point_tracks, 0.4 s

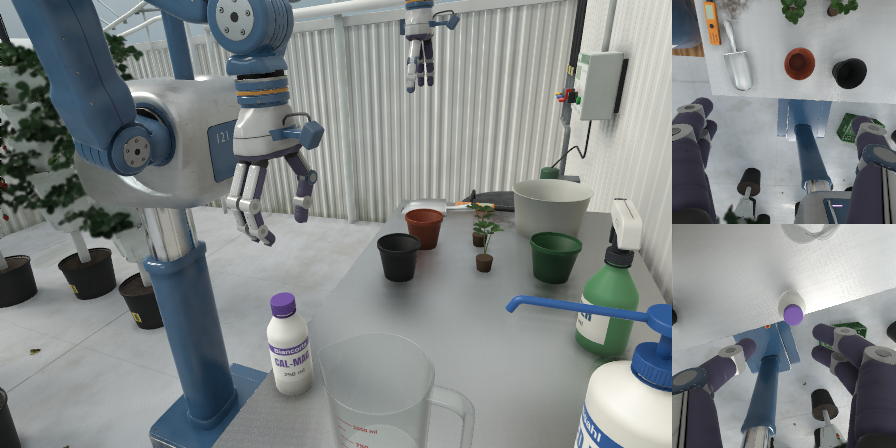R -70 -3 509, 8 92 39, -61 36 -71, 53, tips 0 -35 145, 12 35 146, -12 35 146. L 188 -321 892, 7 92 39, -40 38 -83, 126, tips 0 75 145, 12 -74 147, -12 -74 147. Camera 451, -8 -92 -39
0: (267.3, 127.0, 0.461)
1: (299.9, 211.3, 0.534)
2: (259.7, 231.2, 0.483)
3: (0.000, -0.035, 0.145)
4: (0.012, 0.035, 0.146)
5: (-0.012, 0.035, 0.146)
10: (418.4, 22.6, 0.846)
11: (410.2, 84.5, 0.832)
12: (424.7, 79.0, 0.953)
13: (0.000, 0.075, 0.145)
14: (0.012, -0.074, 0.147)
15: (-0.012, -0.074, 0.147)

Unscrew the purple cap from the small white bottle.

0: (263.0, 172.2, 0.475)
1: (304.1, 254.5, 0.529)
2: (248.8, 264.9, 0.514)
3: (0.000, -0.036, 0.145)
10: (418.4, 22.6, 0.846)
11: (410.3, 84.5, 0.832)
12: (424.9, 79.0, 0.953)
